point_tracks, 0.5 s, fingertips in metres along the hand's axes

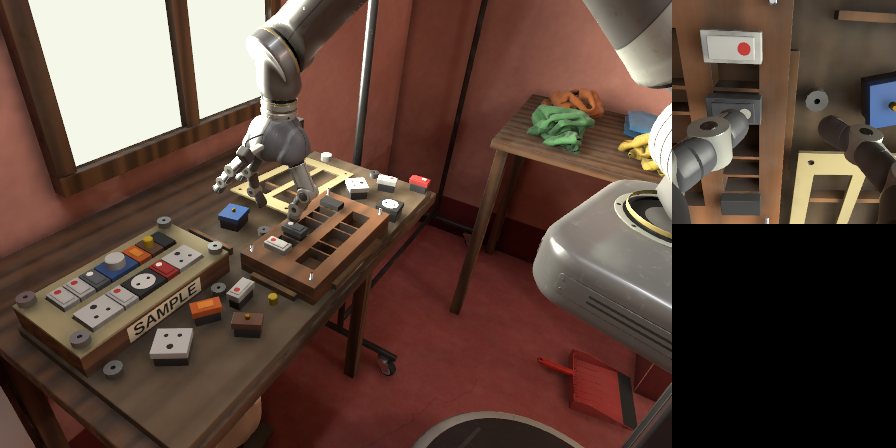R -110 -37 844, -10 81 57, -85 -37 38, 53, tips 0 -39 176, 30 116 164, 0 37 178, -30 116 164. Camera 566, 7 -82 -57
0: (277.4, 144.4, 0.776)
1: (291.7, 210.0, 0.830)
2: (260.8, 196.3, 0.858)
3 thumb: (0.000, -0.039, 0.176)
4 index: (0.030, 0.116, 0.164)
5 middle: (0.000, 0.037, 0.178)
6 ring: (-0.030, 0.116, 0.164)

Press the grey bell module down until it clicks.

0: (277.5, 157.2, 0.790)
1: (291.3, 221.0, 0.844)
2: (260.9, 207.0, 0.872)
3 thumb: (0.000, -0.040, 0.176)
4 index: (0.030, 0.124, 0.158)
6 ring: (-0.030, 0.124, 0.158)
